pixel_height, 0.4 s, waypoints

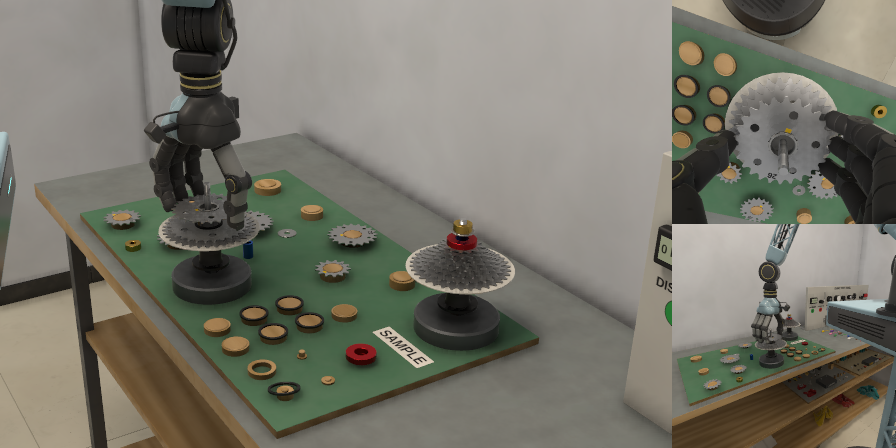R -191 584 1334, -1 100 2, -73 -2 68, 102, tips 0 -64 176, 30 52 178, 0 61 178, -30 53 178. Camera 740, 0 42 91, 100 -1 0

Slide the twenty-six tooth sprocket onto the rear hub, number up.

R206207147501500500485t500506500i500497500m500497500r500497500
